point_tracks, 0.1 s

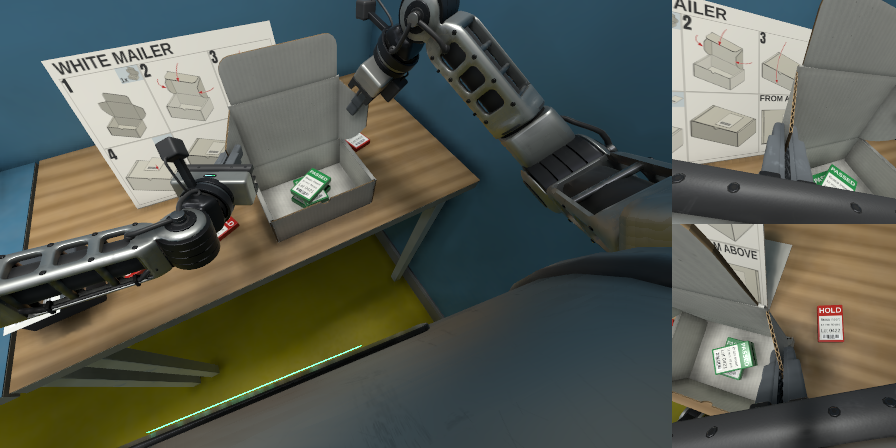R 38 -239 530, -41 21 89, 59 -68 43, 2. L -186 -130 476, 0 -71 70, 100 0 0, 2. Base. Head -20 58. Camera 1306, 0 -53 -85
0: (388.4, 60.2, 0.424)
1: (350.6, 108.1, 0.525)
2: (356.7, 102.8, 0.535)
10: (211.5, 193.5, 0.392)
11: (239.2, 151.6, 0.476)
12: (227.0, 151.7, 0.476)
base: (0.000, 0.000, 0.000)
head: (-0.350, 1.011)

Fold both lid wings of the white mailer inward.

0: (382.8, 64.0, 0.417)
1: (348.1, 109.0, 0.524)
2: (354.9, 104.7, 0.532)
10: (229.0, 192.3, 0.394)
11: (243.2, 150.3, 0.478)
12: (232.0, 151.5, 0.476)
head: (-0.348, 1.009)
